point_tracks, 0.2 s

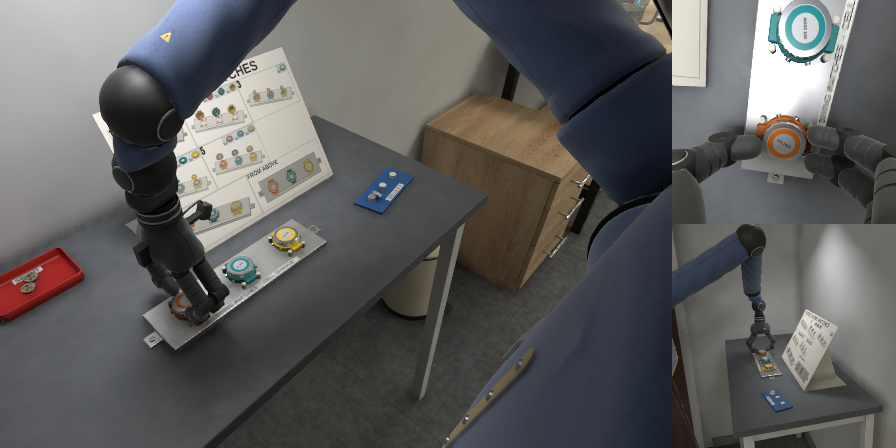R -245 126 767, -1 76 65, 80 39 -45, 42, tips 0 -33 158, 15 32 160, -15 32 160. Base. Camera 1511, 0 -76 -65
0: (169.2, 246.6, 0.689)
1: (173.1, 291.3, 0.781)
2: (198.2, 309.1, 0.753)
3: (0.000, -0.033, 0.158)
4: (0.015, 0.032, 0.160)
5: (-0.015, 0.032, 0.160)
base: (0.000, 0.000, 0.000)

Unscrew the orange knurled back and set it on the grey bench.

0: (169.2, 246.5, 0.689)
1: (180.6, 287.1, 0.788)
2: (190.6, 313.3, 0.747)
4: (0.015, 0.031, 0.160)
5: (-0.015, 0.031, 0.161)
